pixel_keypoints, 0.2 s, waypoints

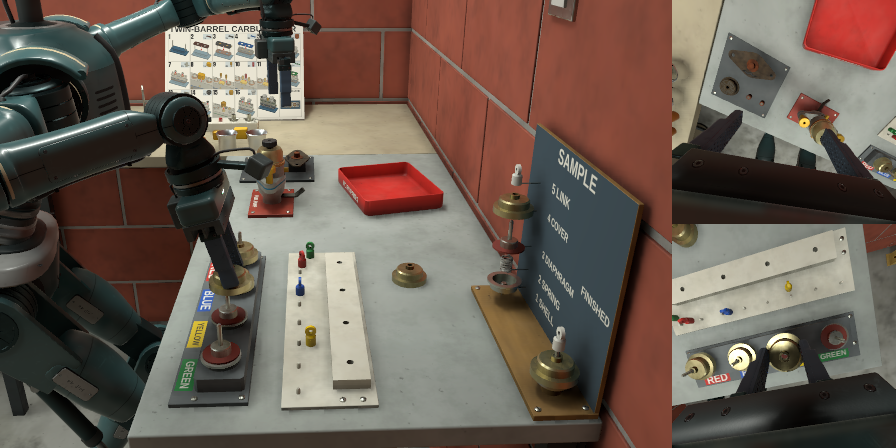R -138 59 836, 25 88 41, 3 41 -91, 42. L -120 -274 1339, 0 91 41, 30 39 -87, 110. Base. Camera 504, 0 -91 -41

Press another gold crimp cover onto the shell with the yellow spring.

R363473514395579508390608519 L441218500 B500500500
